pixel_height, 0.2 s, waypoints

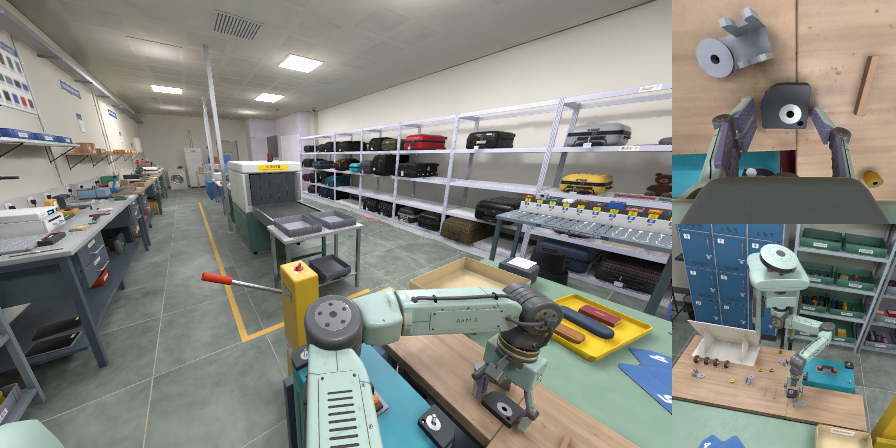R 355 514 357, 0 100 0, 49 0 -87, 72. Base. Head 37 17. Camera 534, 0 29 96, 100 0 0

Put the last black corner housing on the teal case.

R499404019500500500472 B500500500
